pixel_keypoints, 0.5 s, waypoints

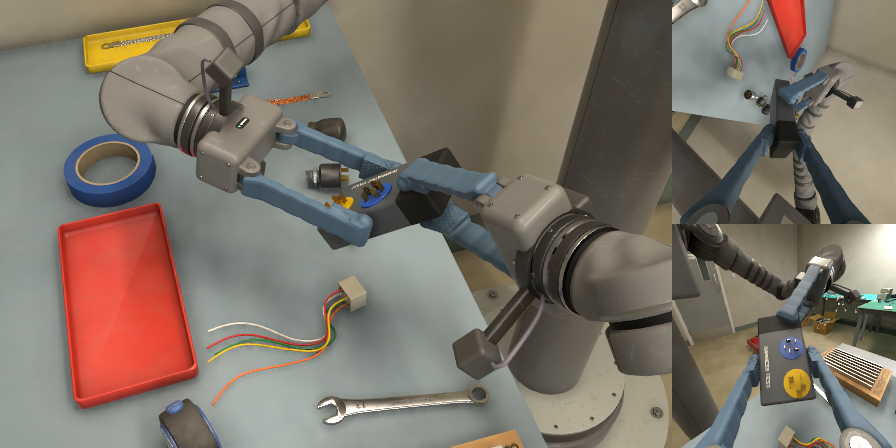R 33 -23 704, 90 40 -16, -39 61 -69, 69. L 82 -24 651, -48 -29 83, -48 -71 -52, 30. Camera 685, -2 -67 -74

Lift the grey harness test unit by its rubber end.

R420387500552412510510513489 L687522500584434506601478494
